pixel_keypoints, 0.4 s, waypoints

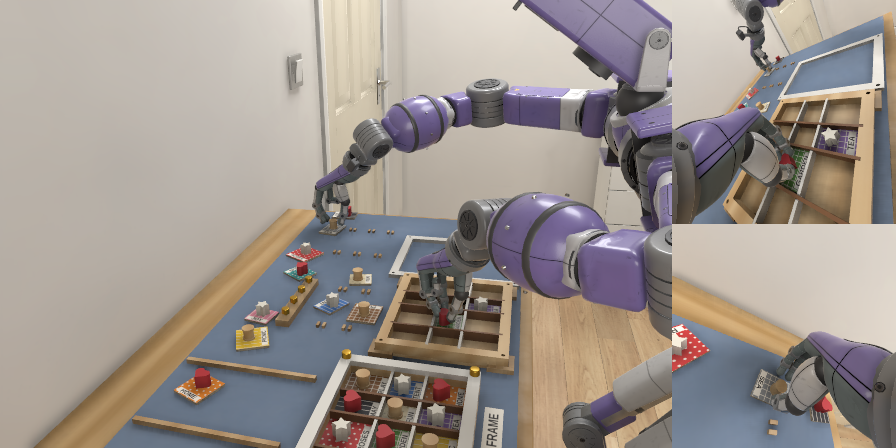R -7 -13 1381, 5 93 36, -84 -16 52, 29, tips 15 25 124, 24 69 125, 6 69 125, -10 40 66. L 179 141 956, 4 92 39, 48 33 -82, 10, tips 15 -34 124, 24 -60 126, 5 -57 125, -10 -43 55. Base. Camera 531, -5 -93 -37

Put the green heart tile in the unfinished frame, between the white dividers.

R493417500504492502488488499t500503500i500498500m500498500r500500500 L611529500612632504604624496t501491497i499508497m501503499r500500501 B500500500
